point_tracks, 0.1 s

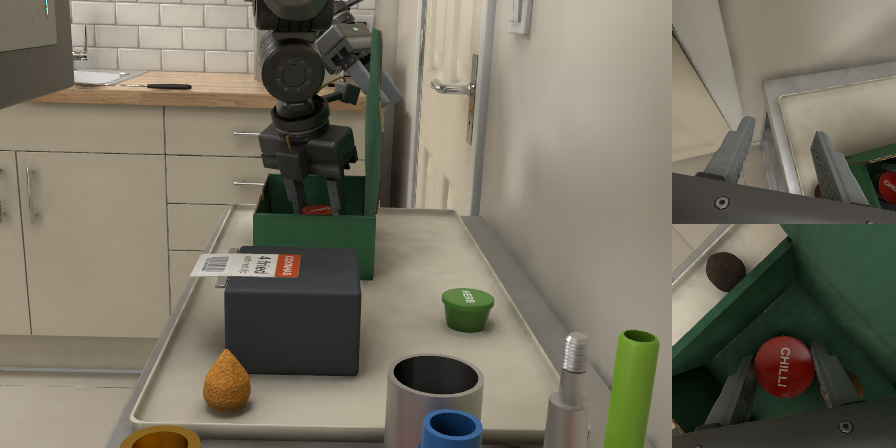R -20 -15 998, 15 81 56, 87 16 -46, 48. L 75 -186 1133, 59 81 -5, -40 24 -88, 52. Base. Camera 1147, 3 -96 -27
0: (303.0, 129.8, 0.930)
1: (297.2, 207.5, 1.014)
2: (342.5, 215.3, 0.982)
10: (337.6, 31.9, 1.138)
11: (377.3, 99.1, 1.101)
12: (394.0, 94.4, 1.164)
base: (0.000, 0.000, 0.000)

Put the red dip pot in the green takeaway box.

0: (303.6, 136.2, 0.936)
1: (292.9, 212.0, 1.023)
2: (348.0, 221.8, 0.984)
10: (337.5, 31.8, 1.138)
11: (377.2, 99.0, 1.100)
12: (394.0, 94.3, 1.164)
